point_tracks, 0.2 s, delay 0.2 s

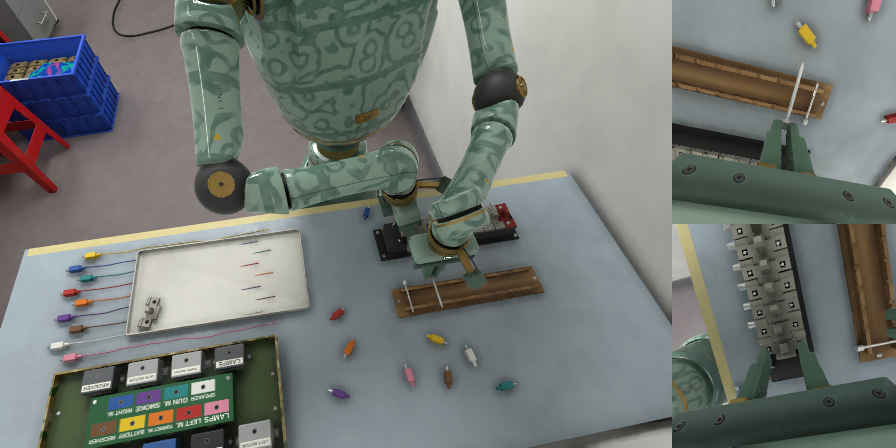R 158 -1 817, 26 48 84, 17 83 -53, 34. L 192 95 745, 1 54 84, -98 15 -8, 8. Base. Camera 769, 0 -54 -84
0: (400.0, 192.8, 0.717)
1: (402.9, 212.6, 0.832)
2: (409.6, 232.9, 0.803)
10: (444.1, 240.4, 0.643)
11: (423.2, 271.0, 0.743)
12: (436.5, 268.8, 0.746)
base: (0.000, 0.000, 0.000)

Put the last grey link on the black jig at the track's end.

0: (355.7, 199.2, 0.687)
1: (364.4, 219.4, 0.802)
2: (369.5, 240.8, 0.773)
10: (440.3, 230.3, 0.655)
11: (422.2, 261.5, 0.756)
12: (431.6, 259.9, 0.757)
